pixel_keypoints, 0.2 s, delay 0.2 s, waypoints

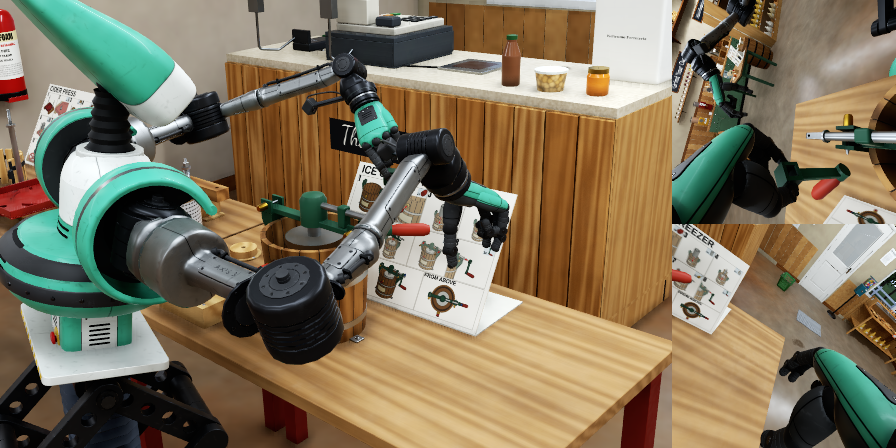R 210 40 1289, 8 92 39, 78 -30 55, 71, tips 14 4 124, 24 89 126, 6 90 126, -10 41 67, -21 39 59. L 101 -96 1603, 45 83 32, 1 -37 93, 10, tips 15 -30 124, 15 -65 125, 6 -45 62, -10 -43 56, -22 -42 51. Base. Camera 846, -4 -93 -36

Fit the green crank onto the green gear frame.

R632428500611551498654522501t500499500i500501500m500500500r500500500l500500500 L538379478569463462565468468t501481494i503519494m500500500r500500500l501501501 B500500499
